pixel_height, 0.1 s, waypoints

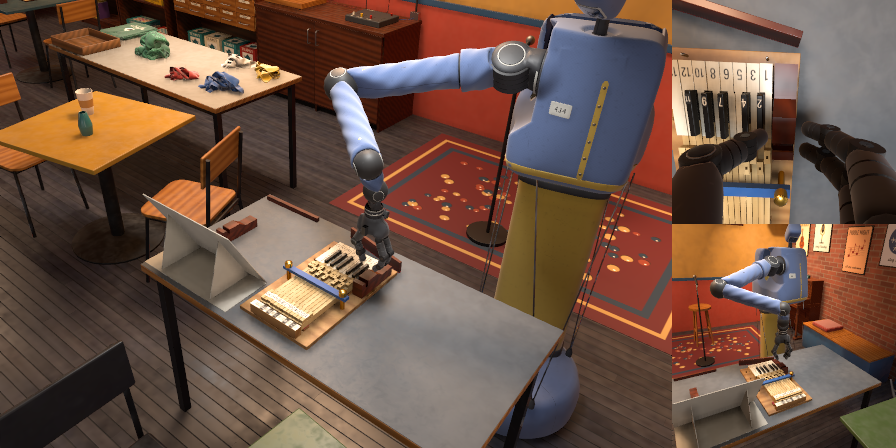R 140 1161 1559, 0 100 0, 76 0 -65, 42, tips 0 -33 177, 15 32 178, -15 31 178. Base. Camera 1293, 1 55 84, 100 -2 0

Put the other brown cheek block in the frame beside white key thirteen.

R370254153499499500501t500500500i500500500m500500500 B500500500
